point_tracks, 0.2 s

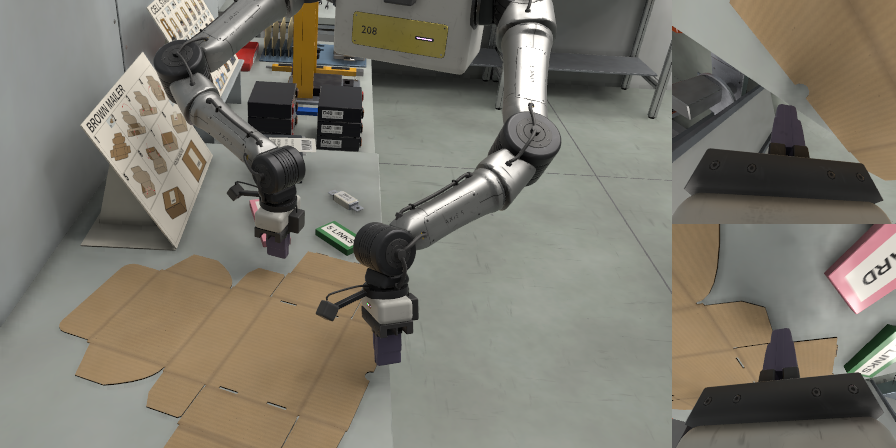R -112 49 1258, -5 84 53, 35 -48 80, 0. L 81 206 1025, 5 98 22, -26 -20 95, 0. Base. Camera 762, 5 -84 -53
0: (277.3, 194.4, 1.194)
1: (274.8, 251.2, 1.250)
2: (279.1, 245.8, 1.266)
10: (384.3, 281.1, 1.000)
11: (384.5, 351.9, 1.035)
12: (388.7, 356.8, 1.016)
base: (0.000, 0.000, 0.000)

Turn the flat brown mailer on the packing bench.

0: (277.4, 194.8, 1.195)
1: (274.9, 251.7, 1.250)
2: (279.3, 246.1, 1.267)
10: (384.2, 281.7, 1.000)
11: (384.4, 352.3, 1.036)
12: (388.7, 357.4, 1.016)
